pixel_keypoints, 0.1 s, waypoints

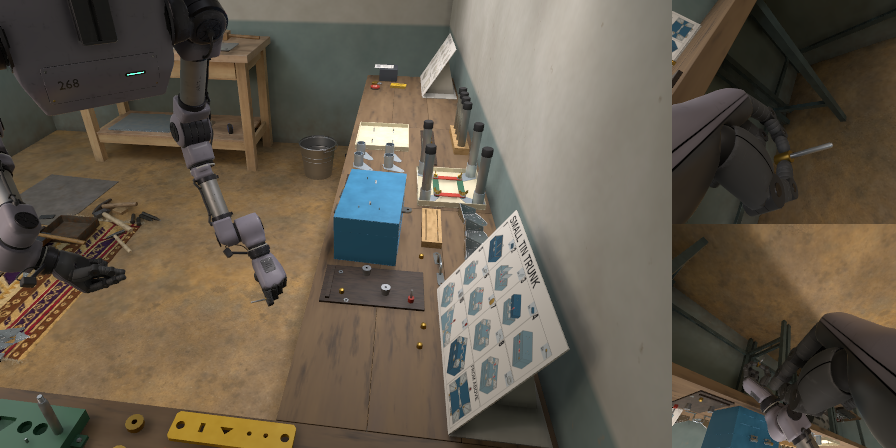R -506 121 1081, 98 -8 20, -9 66 74, 0, tips 9 45 121, 20 47 125, 5 43 69, -12 41 60, -27 38 55. L -193 223 1345, 6 81 58, -51 -47 72, 1, tips 16 -35 108, 22 -56 109, 5 -45 63, -12 -43 56, -28 -40 50. Base. Camera 1623, 0 -84 -55

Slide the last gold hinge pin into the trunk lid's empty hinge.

R229583500284571500286579500t502501500i500500500m500500501r500500500l500500500 L428547482436592482438597487t501495499i500504498m500500500r500501501l500500500 B500500500
